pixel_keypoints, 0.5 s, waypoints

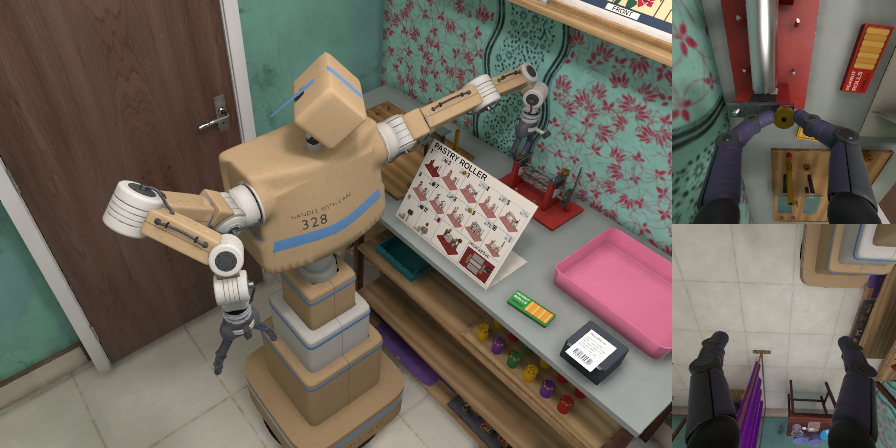R -208 298 1304, 1 72 69, 80 -42 42, 126, tips 0 -74 146, 0 74 147. L 633 -239 1940, 1 72 70, -76 46 -46, 18, tips 0 18 145, 0 -17 146. Base. Camera 1345, -2 -72 -69

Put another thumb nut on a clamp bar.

R403644500382715500437666500 L689352500679401497683390503t500505500i500496500 B500500500
